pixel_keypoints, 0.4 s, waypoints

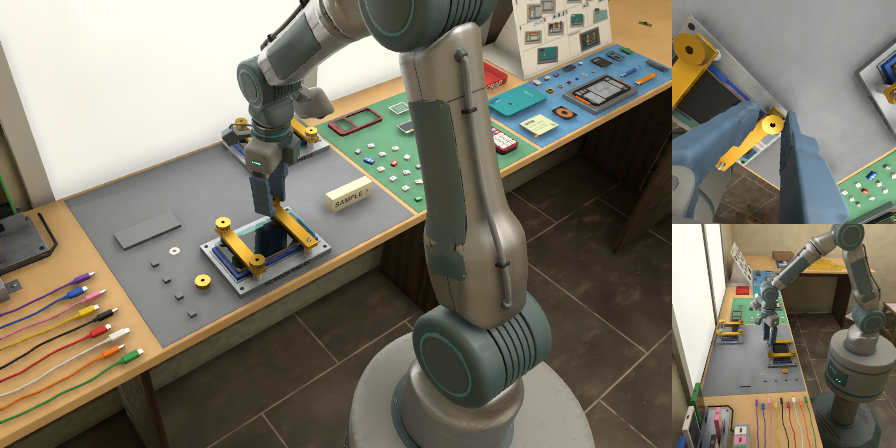R -111 -52 1073, -4 69 72, 36 -67 65, 32. Base. Camera 760, 6 -73 -68

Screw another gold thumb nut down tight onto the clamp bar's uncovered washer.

R433379499439470501427443497 B500500500
